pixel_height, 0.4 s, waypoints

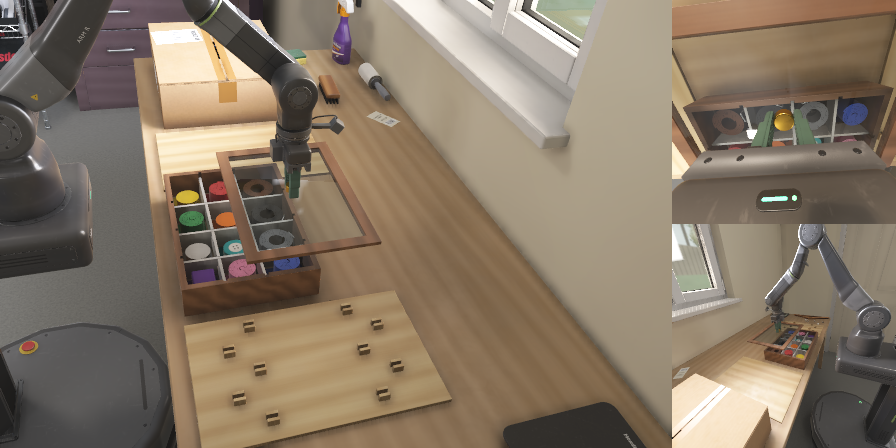R -37 721 1031, 0 100 0, 29 0 -96, 27. Base. Camera 853, 5 62 78, 100 -8 0

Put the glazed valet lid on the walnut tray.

R253191132500500501473 B500500500
